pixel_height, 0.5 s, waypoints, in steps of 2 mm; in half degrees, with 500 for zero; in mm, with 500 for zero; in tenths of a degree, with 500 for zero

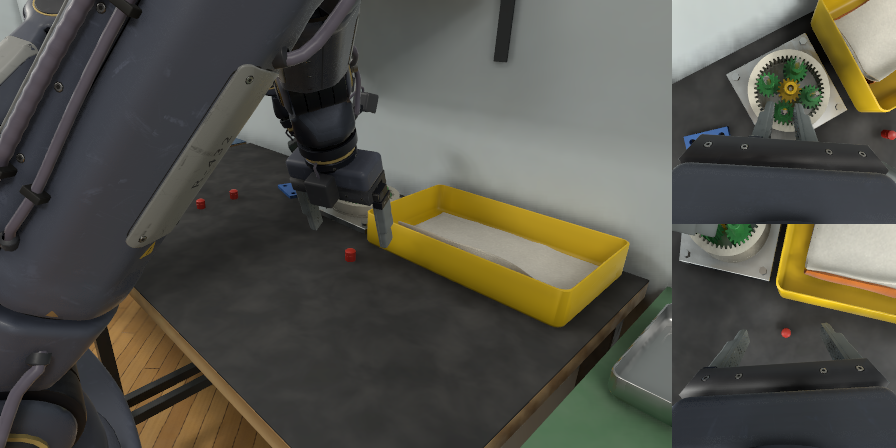R 16 274 594, 18 93 32, 86 1 -51, 98. L 14 279 777, 50 86 6, 14 -1 -99, 26. Base. Camera 1144, 0 41 91, 100 1 0

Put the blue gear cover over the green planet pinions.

L345180436500500500496
